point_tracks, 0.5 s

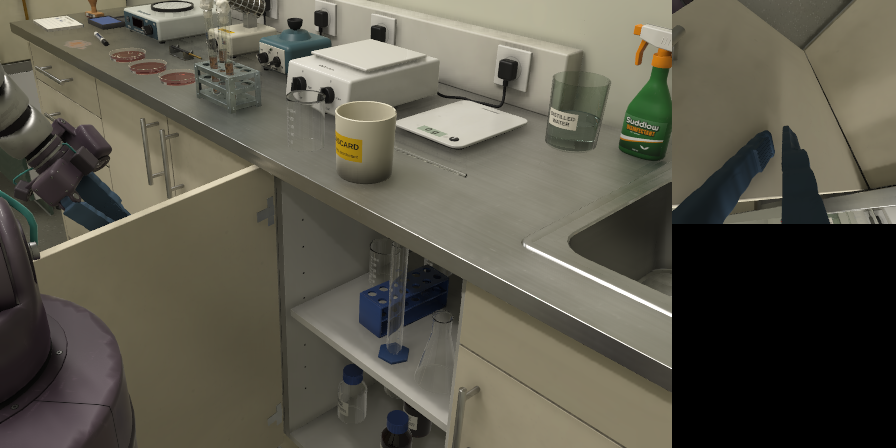R -338 22 1190, 61 67 42, -5 -49 87, 15. Camera 1402, 1 -88 -48
0: (82.9, 186.6, 1.139)
1: (134.4, 241.1, 1.174)
2: (138.5, 230.4, 1.205)

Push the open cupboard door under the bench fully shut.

0: (111.2, 202.3, 1.094)
1: (165.3, 256.5, 1.133)
2: (166.8, 245.2, 1.164)
